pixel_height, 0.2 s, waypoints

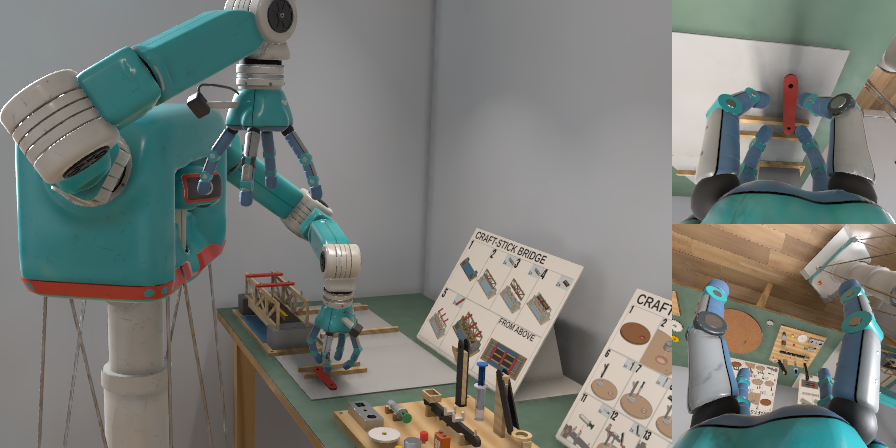R -94 153 1067, 0 100 0, 13 0 99, 126, tips 0 -73 123, 72 0 123, 0 72 123, -72 0 123. L 7 580 1630, -5 99 13, -34 10 -93, 42, tips 0 28 123, 28 0 123, 0 -28 123, -28 0 123. Base. Camera 633, 0 18 98, 100 -2 0

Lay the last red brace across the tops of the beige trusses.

R259188480 L330362047500500500501t500500500i500500500m500500500r500500501 B500500500
